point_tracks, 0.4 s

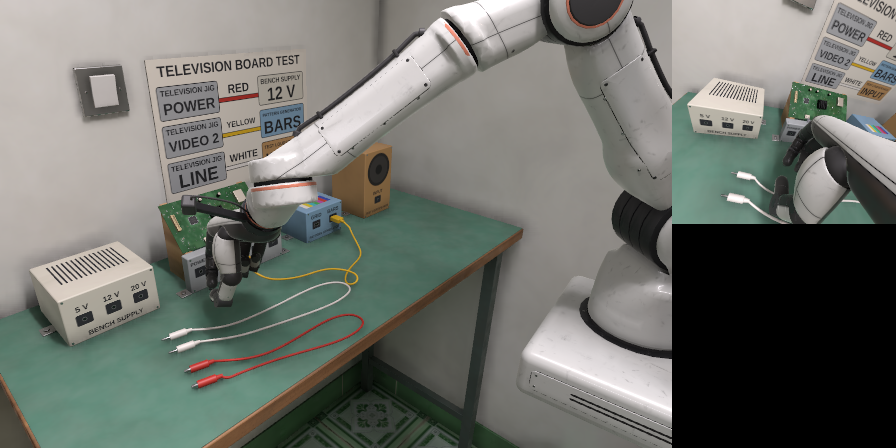R -208 123 812, -27 91 31, -38 -39 84, 8, tips 25 46 154, 25 88 156, 9 61 105, -14 57 94, -30 56 84. Base. Camera 508, 0 -91 -41
0: (227.5, 231.4, 0.775)
1: (215.2, 299.2, 0.800)
2: (212.5, 290.8, 0.823)
3: (0.025, 0.046, 0.154)
4: (0.025, 0.088, 0.156)
5: (0.009, 0.061, 0.105)
6: (-0.014, 0.057, 0.094)
7: (-0.030, 0.056, 0.084)
base: (0.000, 0.000, 0.000)

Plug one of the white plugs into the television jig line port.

0: (215.7, 243.8, 0.753)
1: (208.3, 315.7, 0.772)
2: (200.9, 307.9, 0.792)
3: (0.024, 0.045, 0.154)
5: (0.009, 0.062, 0.105)
